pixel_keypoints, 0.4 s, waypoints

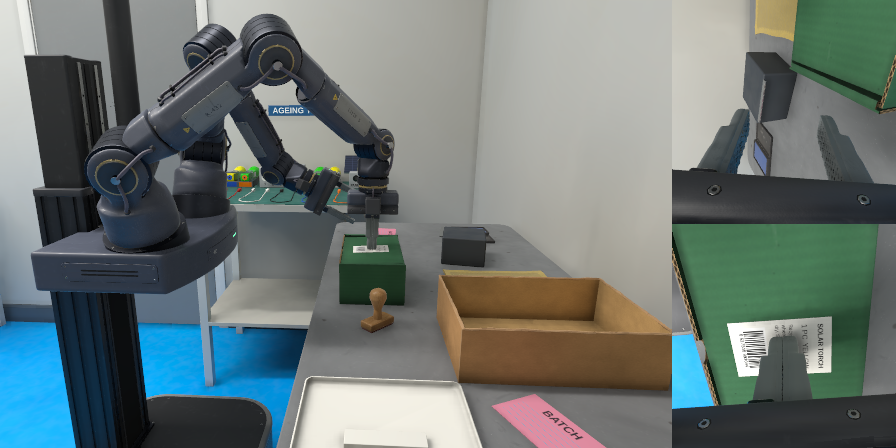R 82 44 1029, 0 97 25, 100 2 -6, 0. L 51 -39 1149, 89 46 6, -46 85 24, 54. Camera 395, 0 -97 -24

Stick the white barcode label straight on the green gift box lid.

R536449500528526500540527500 L480426529511480529528441529
